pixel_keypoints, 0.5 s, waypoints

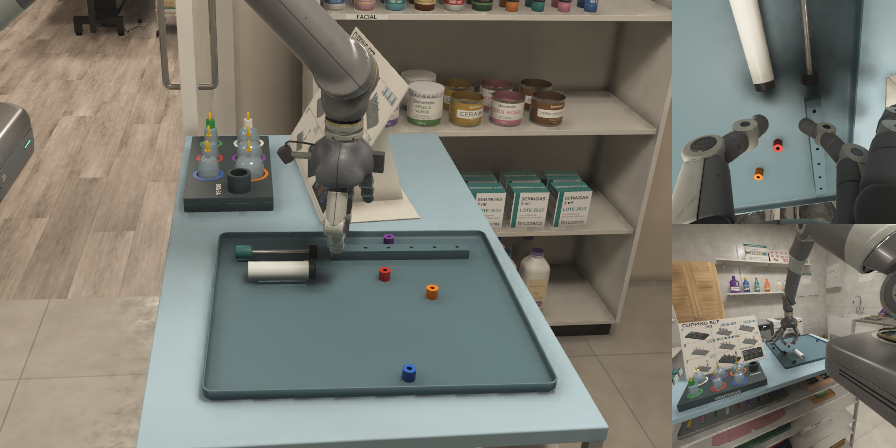R 7 17 1325, -3 88 48, 16 -47 87, 38, tips 0 -32 175, 30 121 160, 0 29 178, -30 124 157. Base. Camera 703, 3 -89 -46

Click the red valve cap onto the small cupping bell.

R552441495547554494549526497t500500500i500503497r500500500 B500500500
